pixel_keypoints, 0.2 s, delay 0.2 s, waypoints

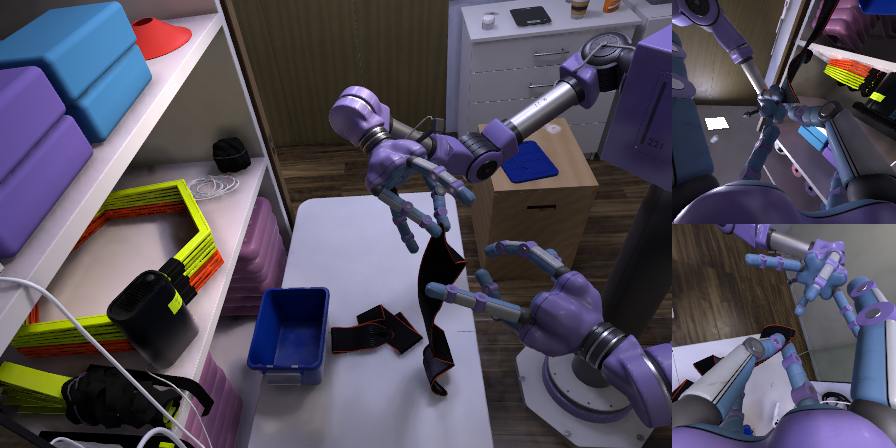R 182 2 814, 54 81 -22, -81 44 -39, 0, tips 0 -11 182, 116 0 177, 1 7 182, -115 0 177. L 253 68 734, -53 -48 70, -16 86 48, 26, tips 0 23 179, 146 0 157, 0 -23 178, -144 0 160. Camera 1140, -15 -71 -69

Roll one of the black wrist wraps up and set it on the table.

R559429516599502511595503500t500515492i500500500m500483491r499500499 L712634502647577502651551497t500500500i500500500m500500500r496500496
